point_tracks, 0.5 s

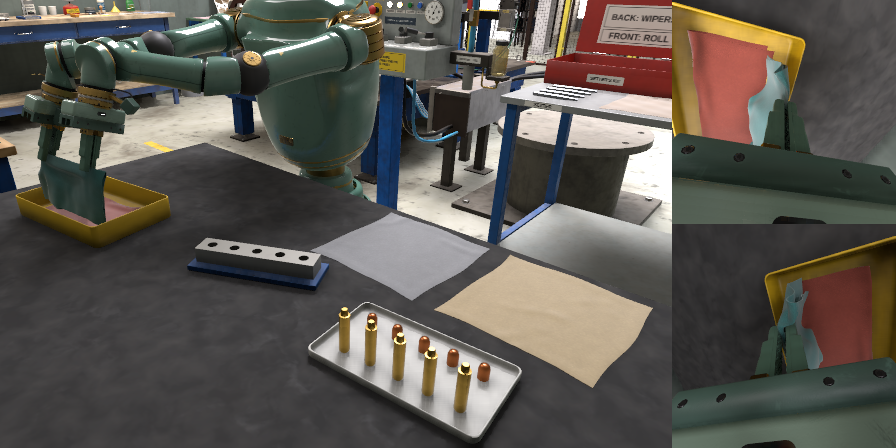R -630 -150 1105, -32 92 22, 52 -2 85, 7. L -501 -118 1024, -19 97 14, -52 2 -86, 2. Base. Camera 486, 0 -90 -44
0: (56.9, 100.6, 1.079)
1: (39.5, 153.7, 1.094)
2: (51.9, 154.9, 1.116)
10: (94.4, 104.8, 1.008)
11: (81.5, 164.0, 1.015)
12: (91.8, 164.9, 1.034)
base: (0.000, 0.000, 0.000)

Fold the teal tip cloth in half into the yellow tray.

0: (58.6, 109.2, 1.080)
1: (32.3, 159.5, 1.078)
2: (41.7, 162.0, 1.096)
10: (96.3, 113.8, 1.010)
11: (74.0, 170.2, 0.998)
12: (83.2, 172.8, 1.015)
